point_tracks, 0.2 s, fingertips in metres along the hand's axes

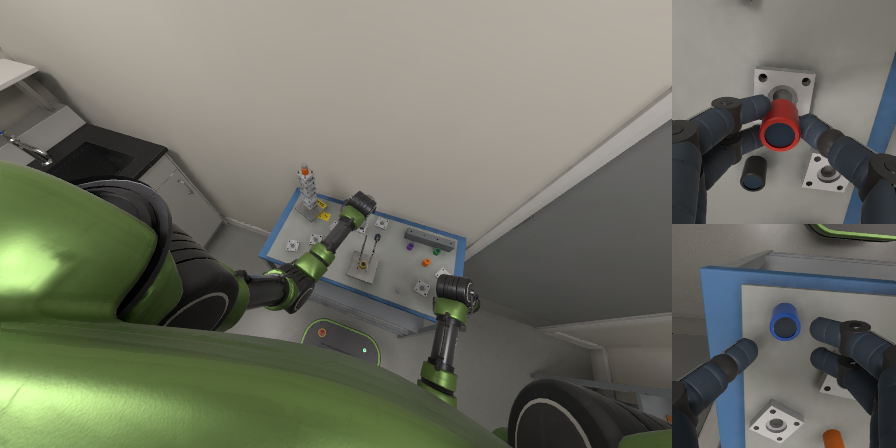R 387 297 790, 0 49 87, -98 -16 9, 35, tips 0 -27 145, 12 26 146, -12 25 147. L 114 -10 971, 0 49 87, 39 -80 45, 17, tips 0 17 145, 12 -17 146, -12 -17 146. Base. Camera 910, 0 -49 -87
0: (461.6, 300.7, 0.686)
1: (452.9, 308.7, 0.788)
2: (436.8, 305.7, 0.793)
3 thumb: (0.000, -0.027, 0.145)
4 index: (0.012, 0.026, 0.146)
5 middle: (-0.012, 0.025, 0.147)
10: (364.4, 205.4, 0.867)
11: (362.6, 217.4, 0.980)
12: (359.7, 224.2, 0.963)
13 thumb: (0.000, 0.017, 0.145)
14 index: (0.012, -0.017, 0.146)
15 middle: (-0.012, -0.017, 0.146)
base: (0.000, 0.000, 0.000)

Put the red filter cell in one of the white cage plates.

0: (461.6, 300.6, 0.686)
1: (452.8, 308.7, 0.788)
2: (436.7, 305.7, 0.793)
5 middle: (-0.012, 0.026, 0.147)
10: (364.3, 205.4, 0.866)
11: (362.0, 218.8, 0.976)
12: (360.3, 222.9, 0.966)
13 thumb: (0.000, 0.011, 0.142)
14 index: (0.012, -0.012, 0.145)
15 middle: (-0.012, -0.012, 0.145)
